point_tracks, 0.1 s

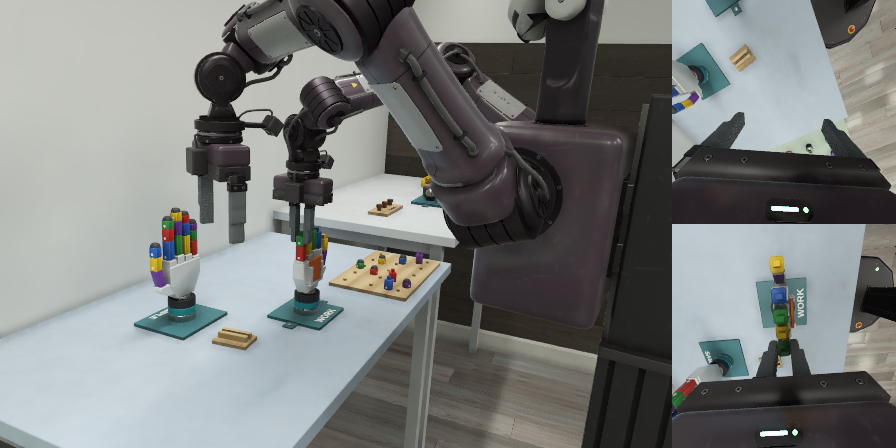R -70 25 1065, -5 97 24, 91 14 -40, 17. L -170 1 782, -4 97 25, 54 23 -81, 110. Base. Camera 466, 5 -97 -24
0: (302.2, 176.3, 1.036)
1: (292.3, 234.1, 1.073)
2: (308.4, 236.9, 1.058)
10: (218.9, 141.6, 0.752)
11: (236.9, 234.4, 0.729)
12: (204.7, 214.0, 0.834)
base: (0.000, 0.000, 0.000)

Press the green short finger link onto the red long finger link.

0: (301.9, 176.8, 1.038)
1: (289.8, 234.1, 1.076)
2: (310.4, 237.7, 1.057)
10: (218.8, 141.1, 0.752)
11: (236.7, 233.9, 0.729)
12: (204.5, 213.5, 0.835)
